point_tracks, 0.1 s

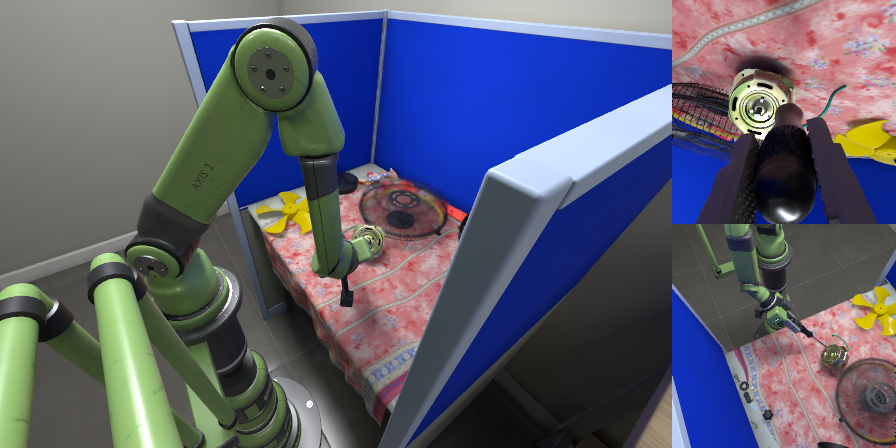R 35 79 674, 18 12 98, -92 37 12, 31. Camera 646, 0 -76 -65
0: (341.9, 256.4, 0.557)
1: (359.8, 252.6, 0.671)
2: (339.8, 260.3, 0.677)

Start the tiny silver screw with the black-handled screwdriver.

0: (339.1, 257.1, 0.558)
1: (352.3, 251.7, 0.674)
2: (346.7, 258.5, 0.676)
